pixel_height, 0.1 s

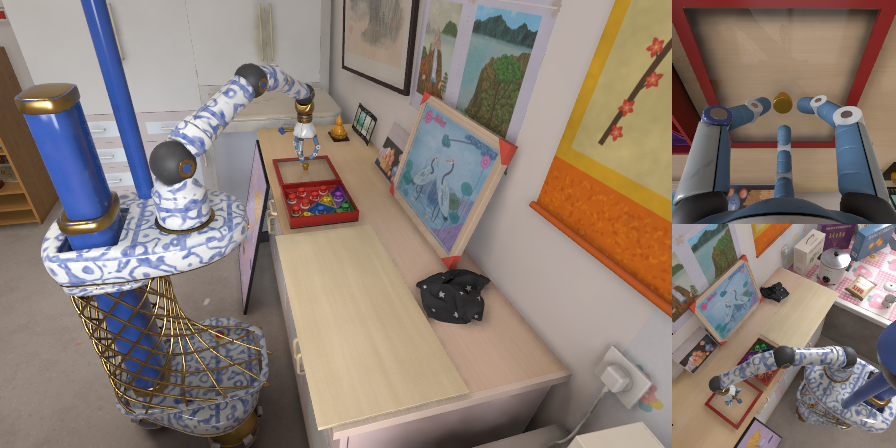R -101 652 1430, -1 100 0, 26 0 97, 35, tips 0 -26 147, 22 13 146, -22 13 147. Base. Camera 723, 2 56 83, 100 -4 0

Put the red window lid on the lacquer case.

R304159060500500500506t500497500i503502500m497501500 B500500500
